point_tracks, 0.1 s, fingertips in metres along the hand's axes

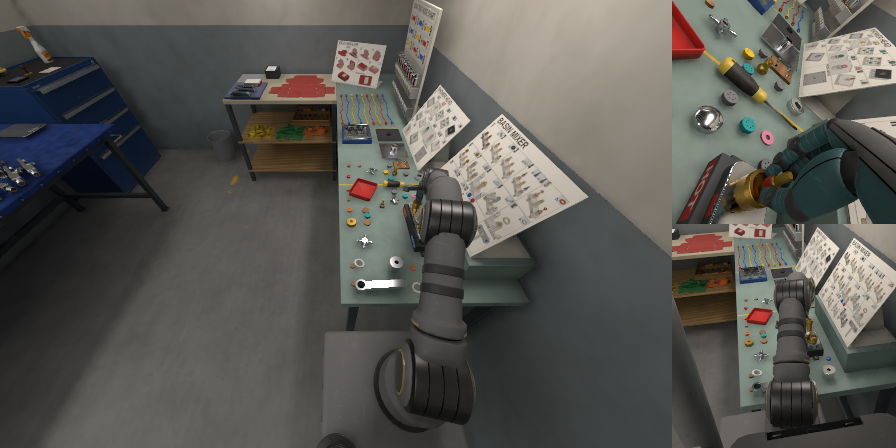R 331 -97 891, 5 64 76, 30 -74 60, 6, tips 14 29 104, 20 49 106, 6 46 105. Base. Head 0 50. Camera 1516, 0 -64 -77
0: (426.0, 174.3, 0.800)
1: (417.8, 200.9, 0.883)
2: (418.3, 196.5, 0.899)
3 thumb: (0.014, 0.029, 0.104)
4 index: (0.020, 0.049, 0.106)
5 middle: (0.006, 0.046, 0.105)
base: (0.000, 0.000, 0.000)
head: (-0.001, 0.873)

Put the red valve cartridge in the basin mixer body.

0: (425.9, 174.4, 0.800)
1: (417.8, 200.5, 0.886)
2: (418.2, 197.1, 0.898)
3 thumb: (0.014, 0.033, 0.103)
4 index: (0.019, 0.046, 0.105)
5 middle: (0.006, 0.046, 0.104)
